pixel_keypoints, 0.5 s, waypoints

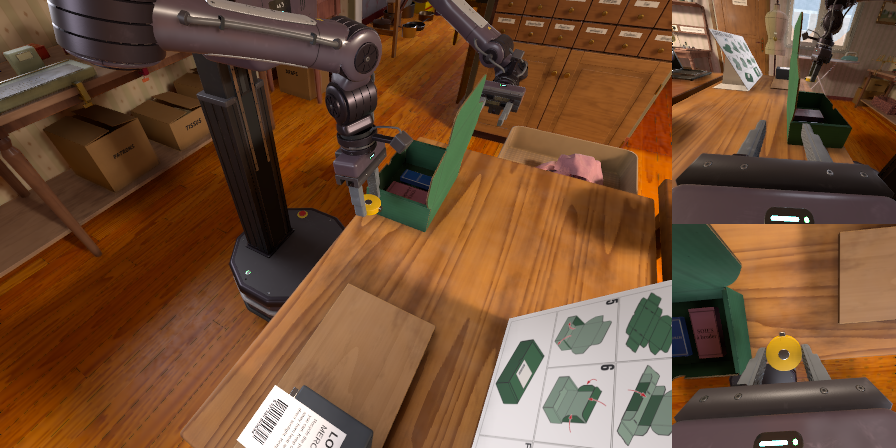R 63 -46 667, 19 75 64, -52 62 -58, 49. L 388 -271 851, -51 74 -44, -85 -36 39, 51. Base. Camera 1324, -4 -70 -72

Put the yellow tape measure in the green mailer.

R565328654573394632562415644 L664301501 B500500500
